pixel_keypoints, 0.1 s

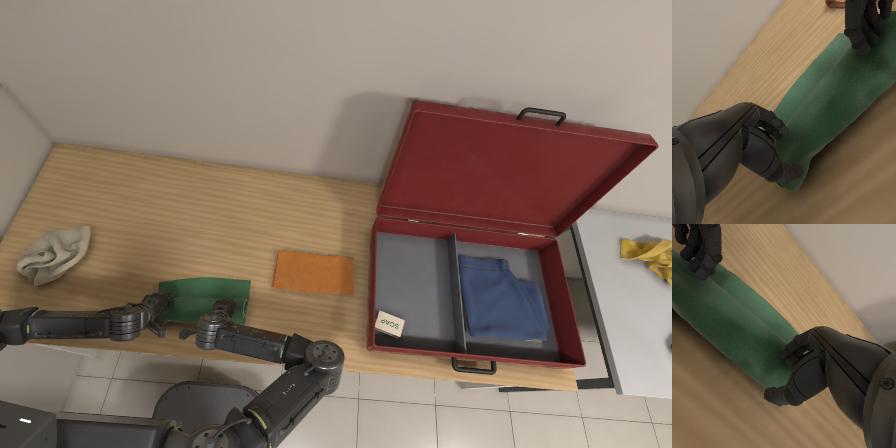R -347 287 1074, -12 56 82, -3 -83 56, 44, tips 13 11 105, 17 68 105, 3 68 105, -10 68 102, -23 70 92. L -514 268 1063, -14 56 82, -15 81 -57, 44, tips 13 -11 104, 18 -68 105, 4 -68 106, -11 -68 103, -24 -70 92. Base. Camera 1965, 12 -44 -89

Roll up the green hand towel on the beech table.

R380607495385649492389614498t500496500i500504500m500505500r500503500l500503500 L319598495325640492336606498t500504500i500496500m500495499r500495500l501498500 B500500500
